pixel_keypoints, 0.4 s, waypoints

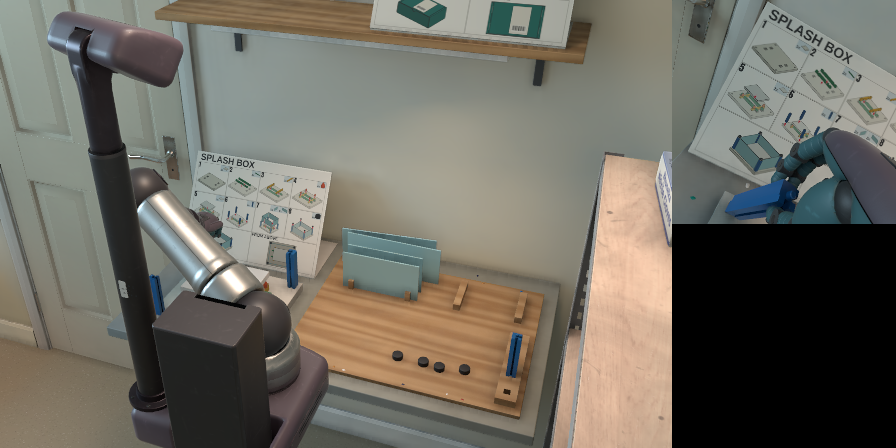R -362 48 1958, -8 66 75, 39 -67 63, 16, tips 15 33 123, 23 64 125, 6 65 125, -10 43 56, -22 42 51. Base. Camera 1202, -1 -85 -53

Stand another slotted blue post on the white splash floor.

R357459522361517513365510510t502524491i498488496m499489495r501499500l501500500 B500499500
